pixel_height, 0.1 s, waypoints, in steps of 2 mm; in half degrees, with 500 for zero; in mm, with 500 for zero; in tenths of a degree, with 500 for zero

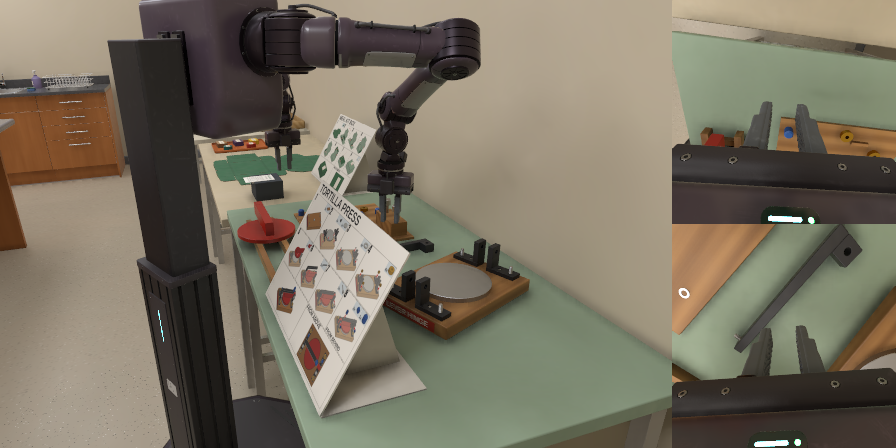R 131 461 1204, 0 100 0, 94 0 -34, 25. L -186 426 1623, 0 100 0, 94 0 34, 25. Base. Camera 1396, -1 37 93, 100 2 0

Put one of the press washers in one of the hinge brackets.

R362212466500480500500 L283165485500500500500 B500500500
